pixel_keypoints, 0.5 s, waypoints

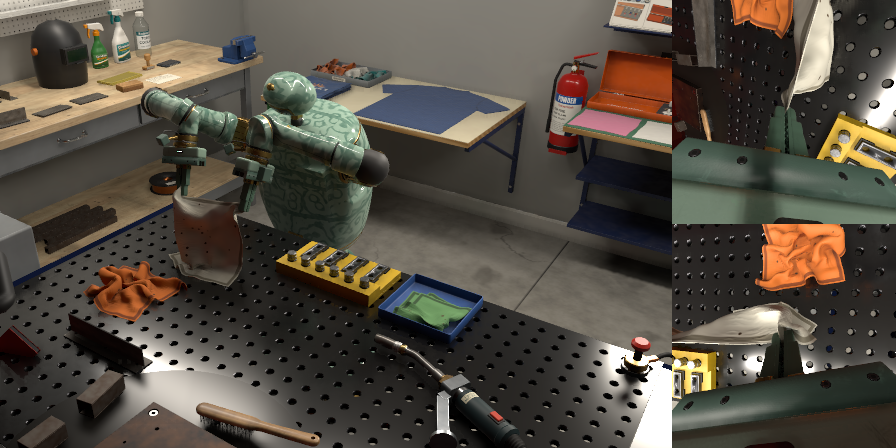R -421 -89 1916, -7 100 4, -94 -8 32, 3. L -237 -45 1814, -27 96 7, 49 7 87, 2. Base. Camera 1026, 1 -88 -47

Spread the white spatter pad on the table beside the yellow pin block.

R357396517358460521354460519 L427418519419484521416484525 B500500500
